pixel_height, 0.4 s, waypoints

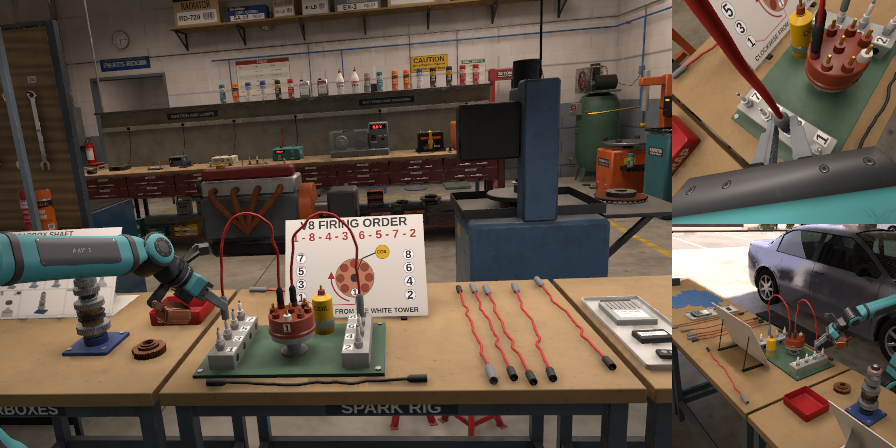R -326 458 1203, 52 74 43, 64 0 -77, 17. Base. Camera 598, -2 22 97, 100 7 0

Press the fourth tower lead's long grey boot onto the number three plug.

R220314110500500500483 B500500500
